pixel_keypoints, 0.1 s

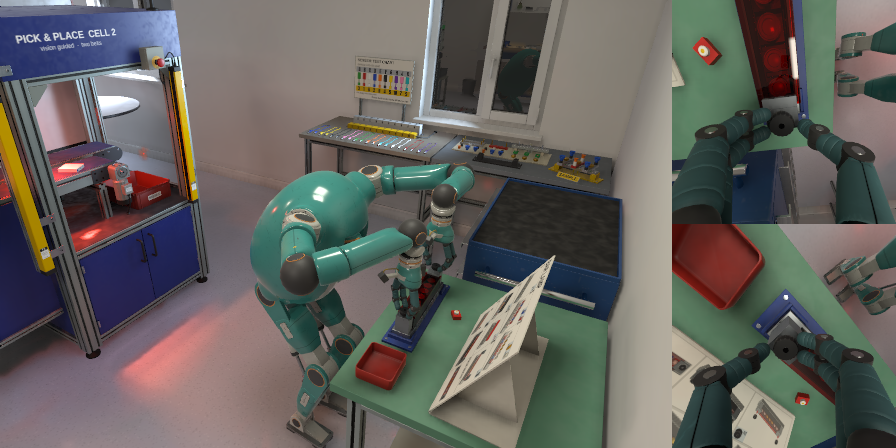R 188 230 1233, 0 89 46, -32 -44 84, 29, tips 0 -24 145, 12 22 146, -12 22 146. L 316 126 1440, -1 89 46, -76 -30 57, 29, tips 0 24 145, 12 -22 146, -12 -22 146. Base. Camera 874, 1 -89 -46

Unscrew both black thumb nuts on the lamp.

R570570499567632502568618498t500500500i500500500m500500500 L602508500595553502602563499t500499500i500501500m500501501 B500500500
